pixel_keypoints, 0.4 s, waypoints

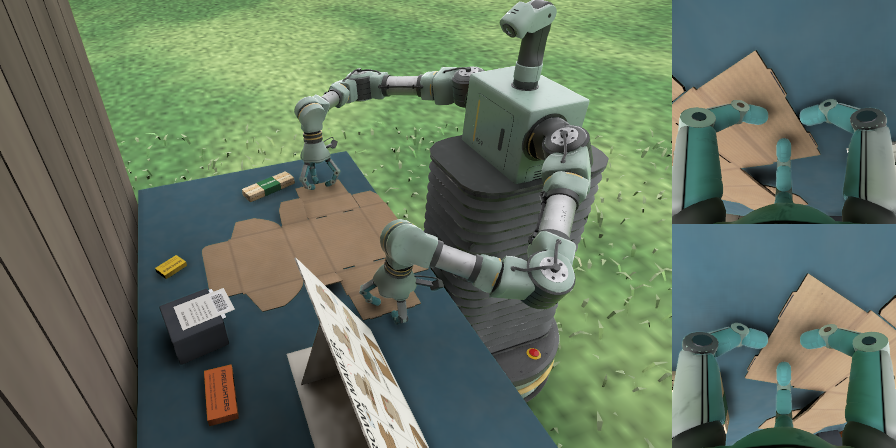R -54 -120 1559, 10 90 43, 31 38 -87, 40, tips 0 -28 133, 24 14 132, -24 14 133. L 125 192 1141, -4 66 75, 33 72 -62, 40, tips 0 28 132, 24 -14 132, -24 -14 132. Base. Camera 853, -3 -79 -61

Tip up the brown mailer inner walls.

R479384486481434487486443486i500500500m500500500 L556562500555626498544590502t500500501i500500500m500500500 B500500500
